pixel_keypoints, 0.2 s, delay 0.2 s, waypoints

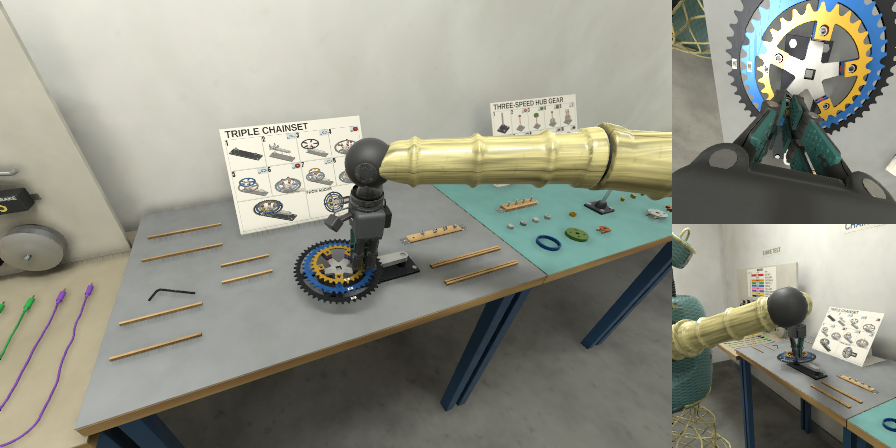R 59 79 649, 0 80 60, -17 -59 79, 8. Base. Camera 1383, 0 -81 -59

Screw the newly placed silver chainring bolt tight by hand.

R527485503528558500521543505 B500500499
